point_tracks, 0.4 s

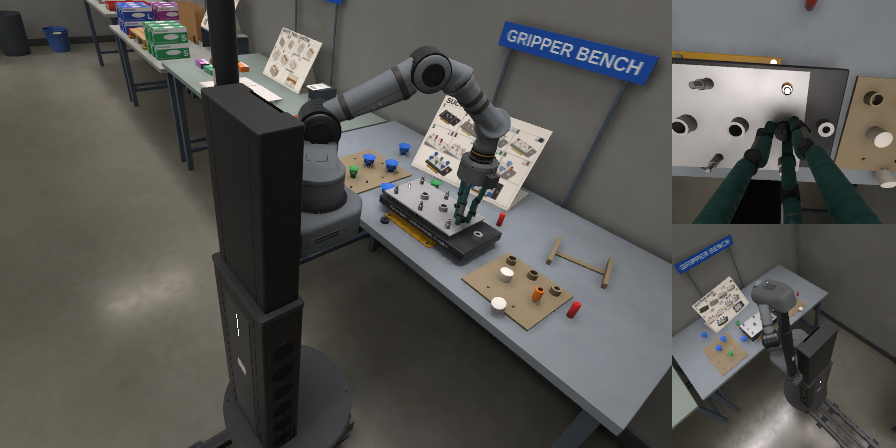R 379 -19 1201, -8 80 59, 99 14 -5, 27. Base. Camera 748, 8 -80 -59
0: (471.6, 182.6, 1.130)
1: (452.5, 215.7, 1.203)
2: (468.1, 217.8, 1.200)
base: (0.000, 0.000, 0.000)

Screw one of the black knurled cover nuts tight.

0: (471.7, 182.7, 1.130)
1: (449.8, 215.4, 1.202)
2: (470.9, 218.5, 1.199)
